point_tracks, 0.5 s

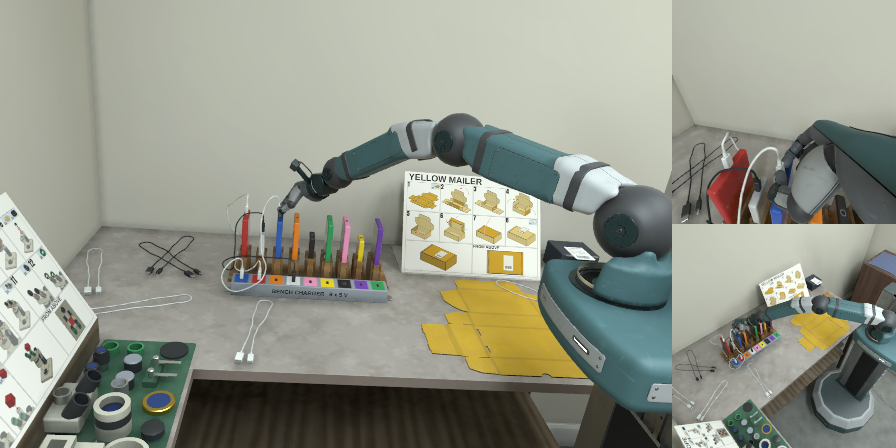R -150 -32 1473, -72 66 24, 2 -33 94, 2, tips 19 34 107, 18 57 109, 7 45 63. Base. Camera 707, 10 -93 -37
0: (310.1, 179.9, 1.443)
1: (277.4, 212.0, 1.462)
2: (278.4, 209.4, 1.483)
3: (0.019, 0.034, 0.107)
4: (0.018, 0.057, 0.109)
5: (0.007, 0.045, 0.063)
base: (0.000, 0.000, 0.000)

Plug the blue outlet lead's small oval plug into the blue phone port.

0: (311.1, 181.2, 1.444)
1: (278.5, 213.2, 1.464)
2: (279.4, 210.8, 1.483)
3: (0.020, 0.056, 0.092)
4: (0.024, 0.036, 0.093)
5: (0.007, 0.045, 0.064)
